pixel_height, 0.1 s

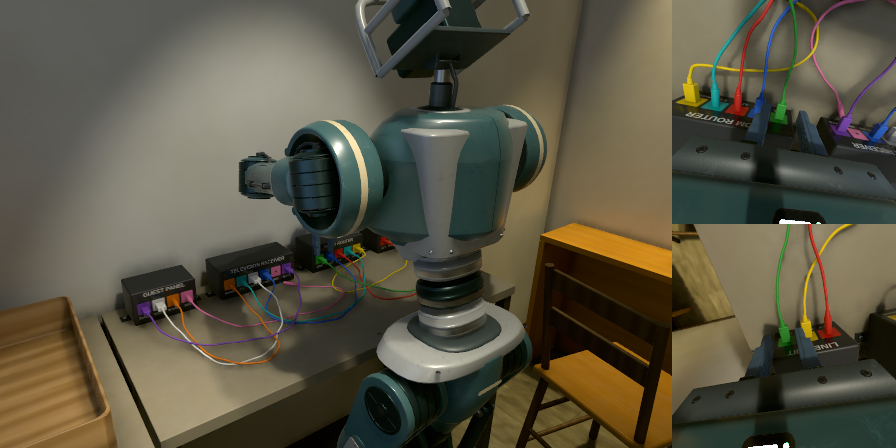R 226 529 1422, 0 100 0, -81 0 -58, 31. L -31 528 1234, 0 100 0, -81 0 -58, 37. Base. Camera 609, 0 34 94, 100 -1 0

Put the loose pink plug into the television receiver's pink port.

R411220110500500500540 L324244110500500500540
